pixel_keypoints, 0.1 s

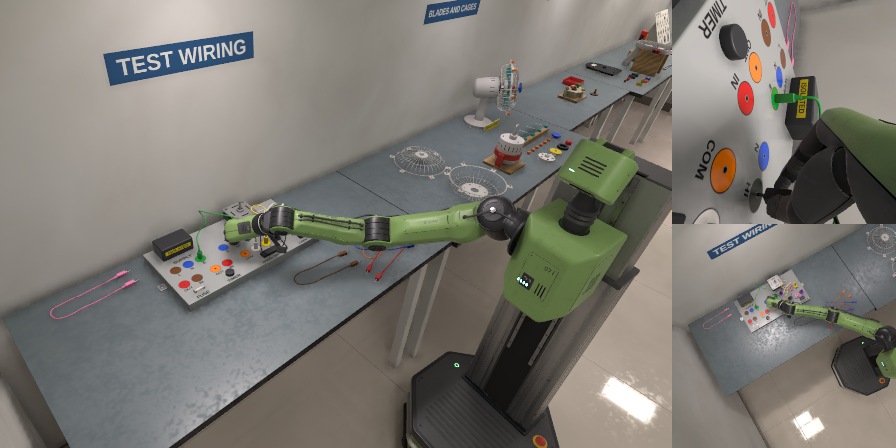R -315 39 1387, -37 12 92, -92 11 -38, 0, tips 16 35 124, 16 56 125, 7 45 63, -10 43 55. Base. Camera 957, 9 -79 -61

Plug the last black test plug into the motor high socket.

R404515503400519501397520504t504527488i505474487m500500500r500500500 B500500500
